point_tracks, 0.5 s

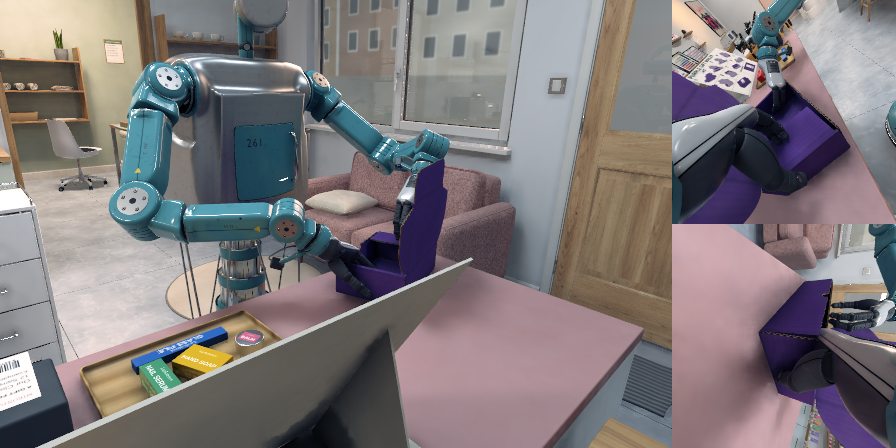R 62 140 879, 55 82 -17, 55 -20 81, 3, tips 16 50 122, 22 68 124, 5 69 125. L 171 16 1050, -2 95 31, 48 -27 84, 57, tips 15 -11 124, 21 -83 125, 4 -82 125. Base. Camera 1223, 2 -95 -31
0: (333.3, 242.8, 0.900)
1: (362.4, 293.3, 0.869)
2: (368.1, 289.5, 0.888)
3: (0.016, 0.050, 0.122)
4: (0.022, 0.068, 0.124)
5: (0.005, 0.069, 0.125)
10: (408.7, 181.6, 1.012)
11: (410.3, 225.4, 1.082)
12: (399.7, 234.3, 1.018)
13: (0.015, -0.011, 0.124)
14: (0.021, -0.083, 0.125)
15: (0.004, -0.082, 0.125)
base: (0.000, 0.000, 0.000)

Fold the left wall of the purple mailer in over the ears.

0: (331.1, 250.8, 0.905)
1: (361.8, 300.0, 0.874)
2: (366.6, 296.7, 0.890)
3: (0.021, 0.083, 0.101)
4: (0.021, 0.048, 0.118)
5: (0.005, 0.057, 0.120)
10: (408.9, 186.0, 1.011)
11: (410.1, 230.0, 1.078)
12: (400.5, 238.3, 1.020)
13: (0.015, -0.016, 0.124)
14: (0.021, -0.079, 0.126)
15: (0.004, -0.078, 0.125)
